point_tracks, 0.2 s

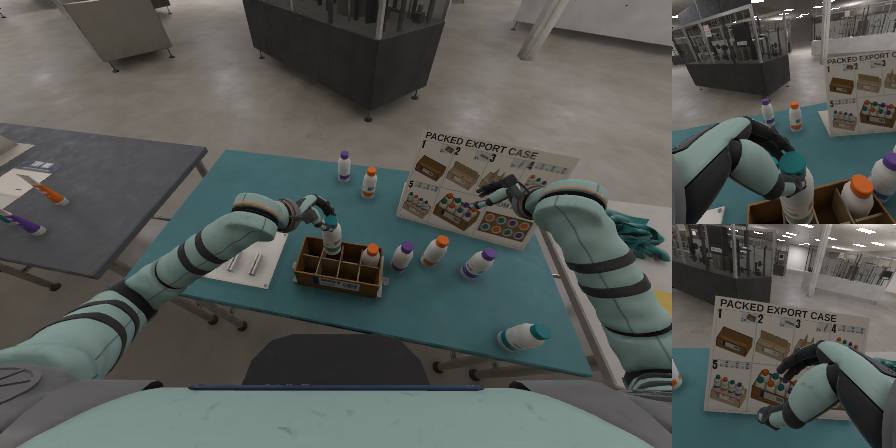R 351 -62 553, -43 18 89, 67 -60 44, 45, tips 13 11 105, 20 68 105, 6 68 105. L -15 -7 533, 61 48 63, -1 80 -60, 25, tips 13 -19 105, 21 -57 105, 5 -57 105. Base. Head 0 53. Camera 651, 0 -59 -80
0: (536.7, 181.2, 0.447)
1: (472.0, 205.3, 0.539)
2: (482.0, 190.8, 0.568)
3: (0.013, 0.011, 0.105)
4: (0.020, 0.068, 0.105)
5: (0.006, 0.068, 0.105)
10: (291.6, 191.5, 0.458)
11: (328.3, 227.7, 0.520)
12: (328.8, 212.8, 0.547)
13: (0.013, -0.019, 0.105)
14: (0.021, -0.057, 0.105)
15: (0.005, -0.057, 0.105)
base: (0.000, 0.000, 0.000)
head: (0.001, 0.926)

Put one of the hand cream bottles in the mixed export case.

0: (536.7, 181.2, 0.447)
1: (472.0, 205.2, 0.539)
2: (482.0, 190.9, 0.568)
4: (0.020, 0.067, 0.105)
5: (0.005, 0.067, 0.105)
10: (292.4, 193.3, 0.462)
11: (328.9, 226.5, 0.529)
12: (329.2, 216.5, 0.547)
13: (0.015, -0.035, 0.101)
14: (0.019, -0.047, 0.103)
15: (0.005, -0.052, 0.103)
